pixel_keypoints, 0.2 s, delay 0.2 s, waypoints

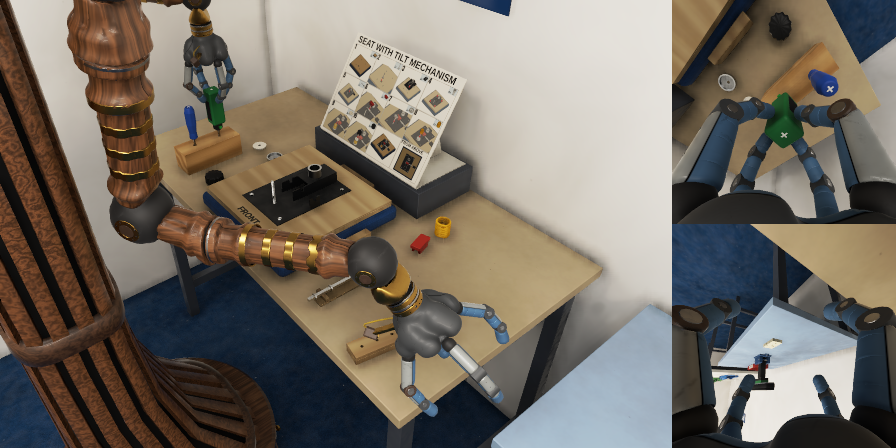R 230 258 1020, 61 70 37, 72 -68 10, 156, tips 0 -90 179, 84 0 179, 0 85 179, -84 0 179. L -362 -384 1705, 2 78 63, -75 43 -50, 47, tips 0 34 179, 34 3 179, 4 -33 178, -31 -3 178. Base. Camera 1772, -2 -78 -62

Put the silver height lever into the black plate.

R584631525591745517641643547t500508500i488500500m500488500r512500500 L368233490363299489387286493t500507501i507498500m497492501r490502501 B500500500
